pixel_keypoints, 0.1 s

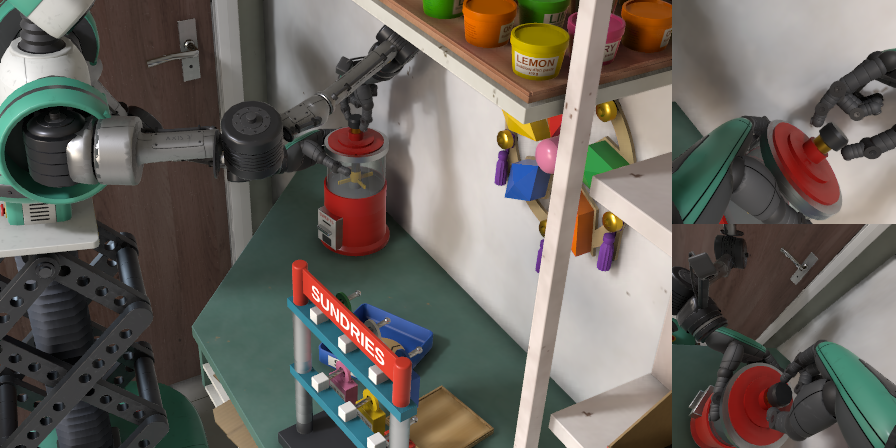R 37 -197 1819, 1 81 59, -56 -48 67, 20, tips 15 22 124, 15 72 125, 6 43 74, -10 40 66, -22 39 59. L 34 -133 1865, 96 27 -12, -25 55 -79, 96, tips 14 14 122, 20 -111 120, 3 -109 125, -13 -109 121, -29 -103 103. Base. Camera 1147, 0 -82 -57

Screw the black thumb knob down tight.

R519256500524349501514338499t500506499i500495499m500500500r500500500l500500500 L458372500509416501522375498t498475504i501505502m502515502r501511503l500502501 B500500500
